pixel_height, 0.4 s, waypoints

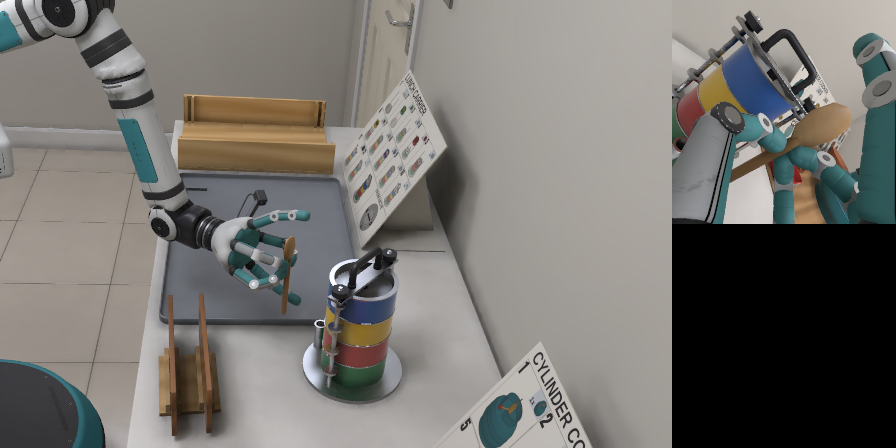R -2 806 1132, 87 1 -49, -49 0 -87, 7, tips 0 -11 132, 89 -29 145, 7 10 132, -7 9 132, -90 -29 145. Base. Camera 997, 5 53 85, 100 -9 0

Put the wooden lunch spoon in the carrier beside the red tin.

R322270180500500500493t500504496i500500500m495495495r505496495l500500500
